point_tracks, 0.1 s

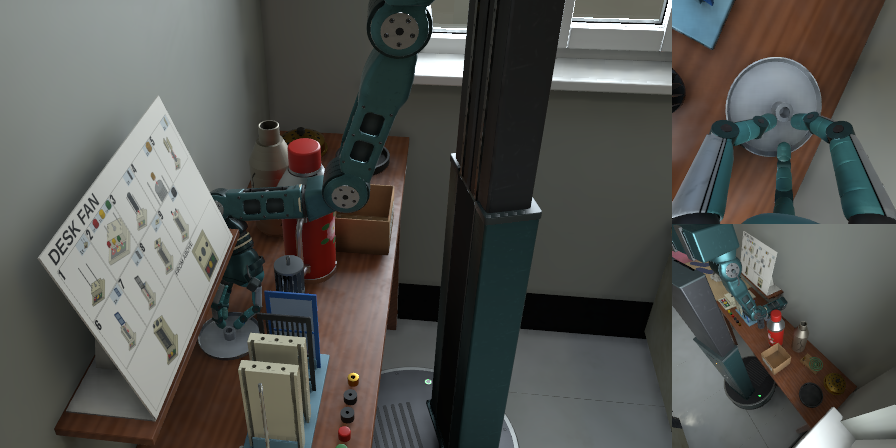R -223 199 1511, -24 94 26, -96 -26 5, 32, tips 0 -19 153, 16 9 153, -31 18 157. Base. Camera 1094, -3 -80 -60
0: (240.0, 265.6, 1.481)
1: (240.1, 322.0, 1.510)
2: (216.0, 315.3, 1.513)
3: (0.000, -0.019, 0.153)
4: (0.016, 0.009, 0.153)
5: (-0.031, 0.018, 0.157)
base: (0.000, 0.000, 0.000)

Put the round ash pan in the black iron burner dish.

0: (240.4, 266.4, 1.474)
1: (242.0, 325.5, 1.496)
2: (209.0, 315.2, 1.498)
3: (0.000, -0.028, 0.153)
4: (0.025, 0.014, 0.152)
5: (-0.036, 0.021, 0.154)
